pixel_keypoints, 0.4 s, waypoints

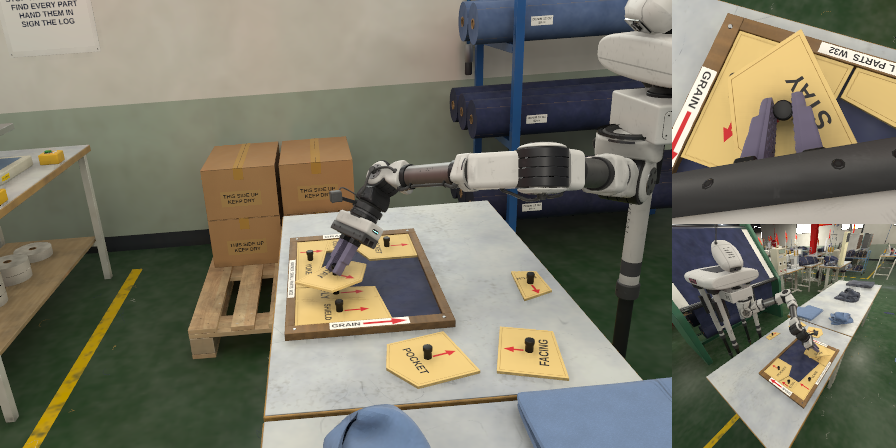R -2 95 1326, -49 87 -8, -58 -26 77, 16. Base. Camera 647, -7 -93 -36

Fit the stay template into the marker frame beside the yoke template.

R516461600507531593499530578 B500500500
